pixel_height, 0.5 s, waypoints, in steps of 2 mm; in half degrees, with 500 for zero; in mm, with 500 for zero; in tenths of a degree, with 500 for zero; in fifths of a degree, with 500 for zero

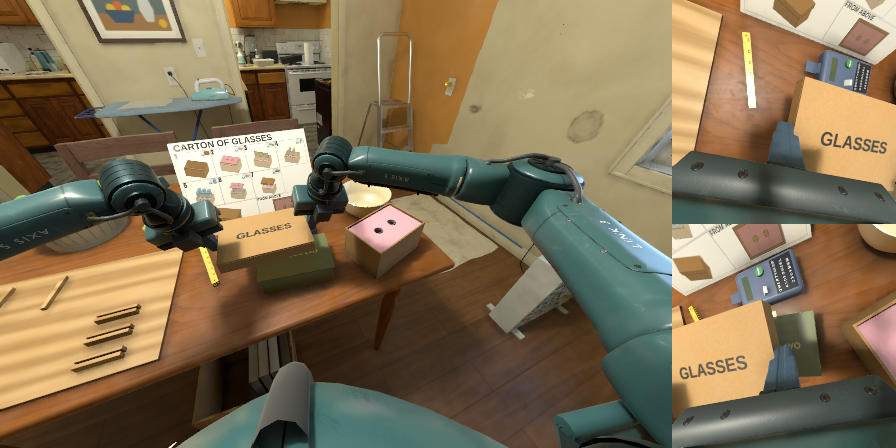R -61 355 423, -27 92 27, 93 18 32, 0. L -270 355 351, 6 92 38, 93 -19 32, 0. Base. Head -9 40. Camera 1273, 0 64 77, 100 0 0

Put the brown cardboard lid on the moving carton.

R307224459499499502500 L216243460501501498500 B499479499
